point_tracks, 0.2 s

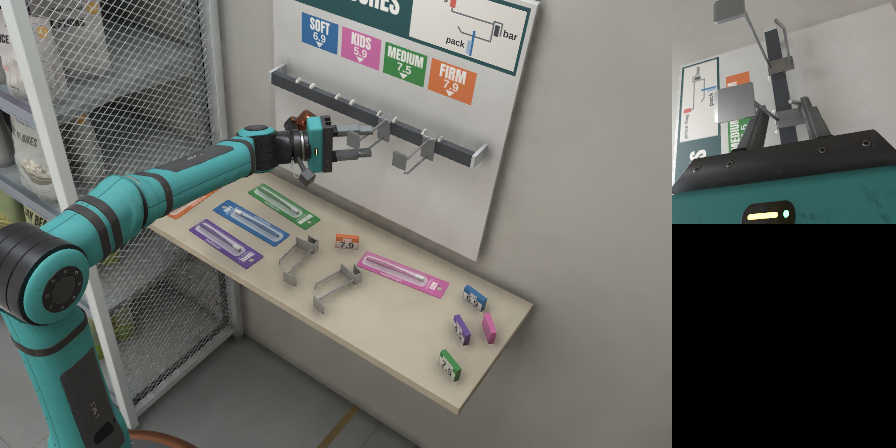R 62 -170 1393, 99 -8 12, -2 75 67, 45. Camera 1111, 4 -76 -65
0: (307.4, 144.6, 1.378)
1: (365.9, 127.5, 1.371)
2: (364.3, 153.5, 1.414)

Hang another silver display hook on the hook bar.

0: (307.2, 144.6, 1.378)
1: (366.0, 123.5, 1.365)
2: (363.9, 157.1, 1.421)
